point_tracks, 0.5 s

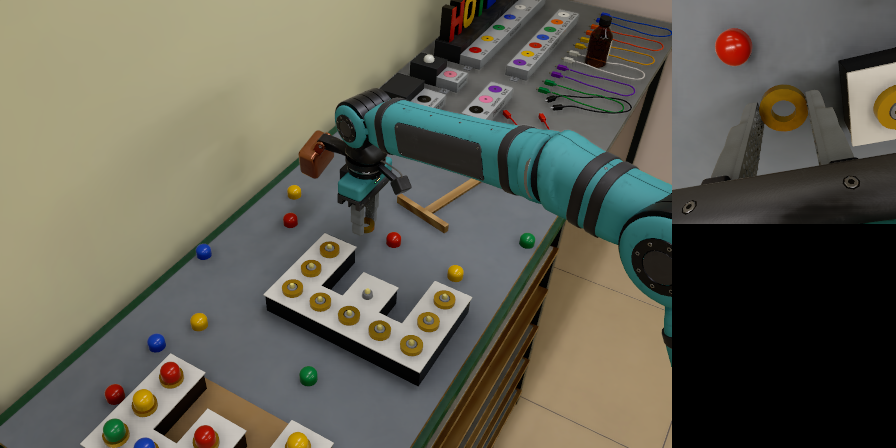R 53 -5 1309, 1 75 66, -55 56 -62, 35. Camera 927, -2 -75 -66
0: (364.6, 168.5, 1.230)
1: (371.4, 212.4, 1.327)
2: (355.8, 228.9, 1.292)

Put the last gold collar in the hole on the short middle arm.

0: (366.9, 203.7, 1.112)
1: (372.4, 251.2, 1.205)
2: (359.1, 266.2, 1.178)
